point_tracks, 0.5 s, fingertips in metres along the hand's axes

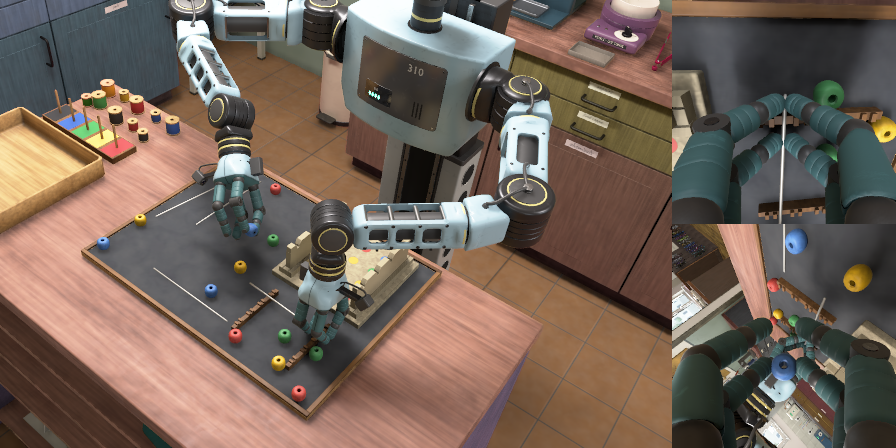R -171 8 1208, 11 97 -22, 37 17 91, 16, tips 18 -16 131, 19 16 131, -19 17 131, -19 -17 131. L -28 184 1167, -10 81 58, -60 42 -68, 0, tips 19 8 131, 19 -7 130, -19 -8 131, -19 7 131. Base. Camera 949, 8 -74 -67
0: (234.6, 163.9, 1.235)
1: (234.5, 225.8, 1.192)
2: (244.7, 229.0, 1.225)
3 thumb: (0.018, -0.016, 0.131)
4 index: (0.019, 0.016, 0.131)
5 middle: (-0.019, 0.017, 0.131)
6 ring: (-0.019, -0.017, 0.131)
10: (324.9, 276.0, 1.098)
11: (315.2, 332.0, 1.160)
12: (322.3, 325.9, 1.174)
13 thumb: (0.019, 0.008, 0.131)
14 index: (0.019, -0.007, 0.130)
15 middle: (-0.019, -0.008, 0.131)
16 ring: (-0.019, 0.007, 0.131)
base: (0.000, 0.000, 0.000)

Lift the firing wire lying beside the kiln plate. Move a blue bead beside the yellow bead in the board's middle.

0: (234.7, 163.8, 1.235)
1: (234.5, 225.7, 1.192)
2: (244.9, 229.0, 1.225)
3 thumb: (0.019, -0.016, 0.131)
4 index: (0.019, 0.017, 0.131)
5 middle: (-0.019, 0.006, 0.127)
6 ring: (-0.019, -0.005, 0.127)
10: (329.5, 259.8, 1.078)
11: (320.2, 317.1, 1.142)
12: (327.4, 311.0, 1.155)
13 thumb: (0.019, 0.005, 0.129)
14 index: (0.019, -0.002, 0.128)
15 middle: (-0.019, -0.003, 0.128)
16 ring: (-0.019, 0.001, 0.128)
